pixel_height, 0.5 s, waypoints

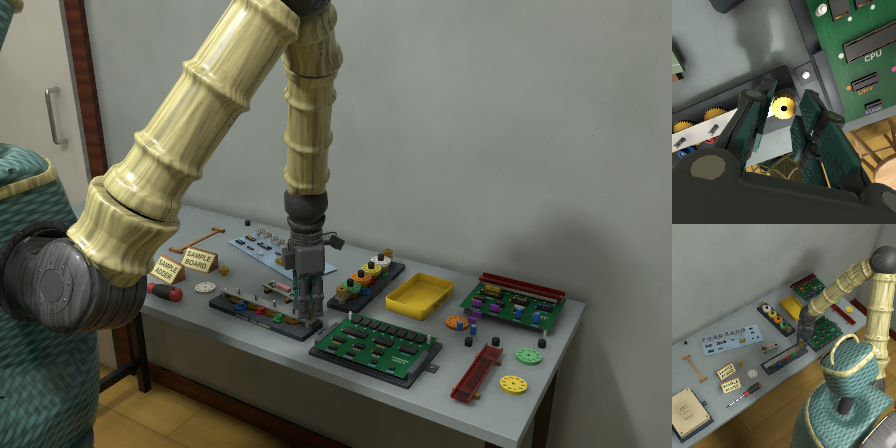R -60 650 1151, 0 100 1, 28 1 -96, 28. Base. Camera 715, 0 38 93, 100 0 0

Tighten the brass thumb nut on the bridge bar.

R307304064500374499500 B500500500
